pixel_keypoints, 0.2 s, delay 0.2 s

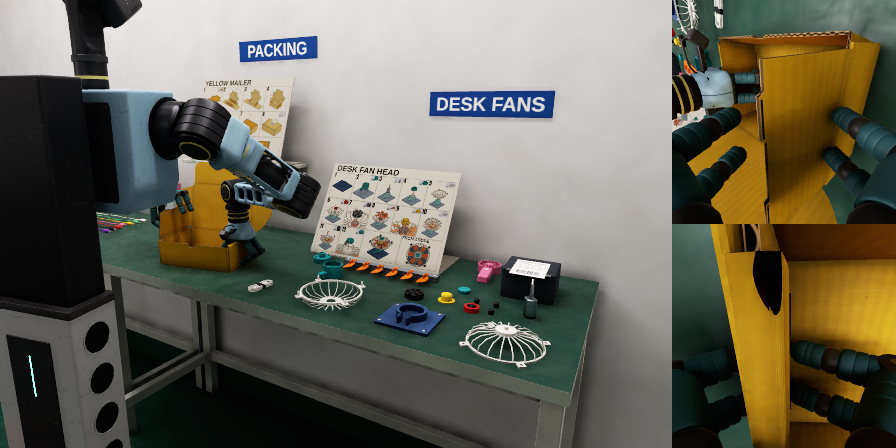R -272 122 1409, 3 97 23, -94 -5 33, 8, tips 19 -12 109, 19 12 108, -19 11 108, -19 -12 109. L -462 -13 1436, 66 75 -4, -68 62 39, 69, tips 19 45 126, 19 -40 123, -19 -40 123, -19 42 124. Base. Camera 455, 0 -97 -24

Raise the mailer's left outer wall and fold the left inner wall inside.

R403502501409562502403561500t500501500i500500500m500499500r500502499 L309458512337503498344469503t500497500i500500501m500500501r500497500 B500500500
